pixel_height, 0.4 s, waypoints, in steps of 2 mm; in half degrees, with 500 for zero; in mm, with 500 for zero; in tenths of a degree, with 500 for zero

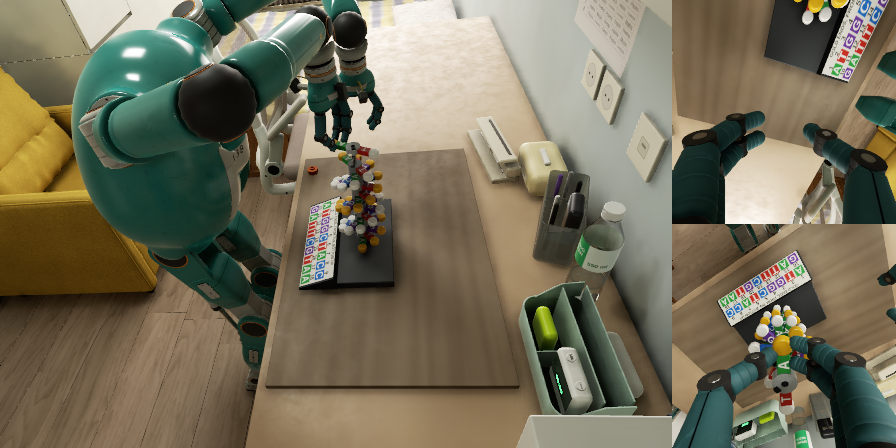R -67 530 792, 6 100 2, 49 -5 87, 10, tips 0 -15 145, 12 13 147, -12 12 146. L -19 607 966, 0 100 5, -99 1 -17, 39, tips 0 29 146, 12 -28 147, -12 -28 147. Base. Camera 1588, -9 69 71, 99 13 0

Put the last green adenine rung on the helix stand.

R335143525500500500490t500514494i500484493m500490496 L331139453497527502500t500500500i500500500m500500500
